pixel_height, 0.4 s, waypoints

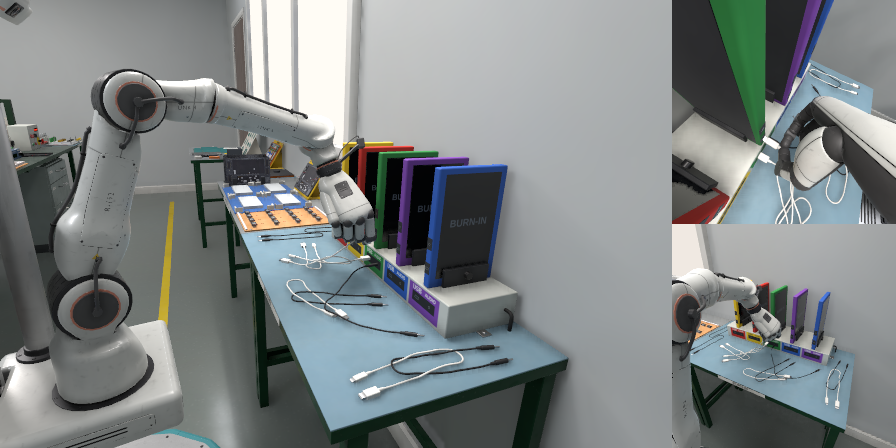R 71 344 945, 16 90 40, 45 30 -84, 0, tips 24 58 155, 27 76 157, 9 64 89, -14 61 80, -31 60 72. Base. Camera 452, 1 30 95, 100 -2 0

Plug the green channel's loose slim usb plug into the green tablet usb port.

R359237110500500500501t502507496i501495497m500500501r500500500l500500500
